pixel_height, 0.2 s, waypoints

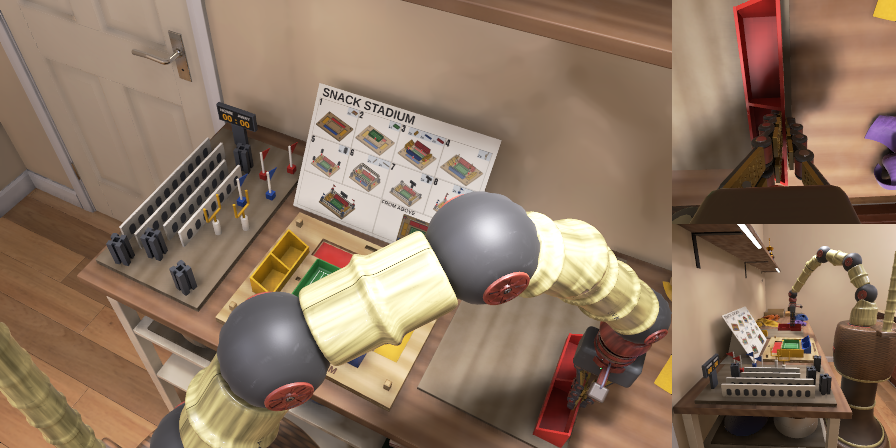R 424 1023 458, 0 100 0, 87 0 -49, 3. Base. Camera 1085, -1 76 65, 100 1 0

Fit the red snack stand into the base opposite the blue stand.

R581391078500499500497 B500500500
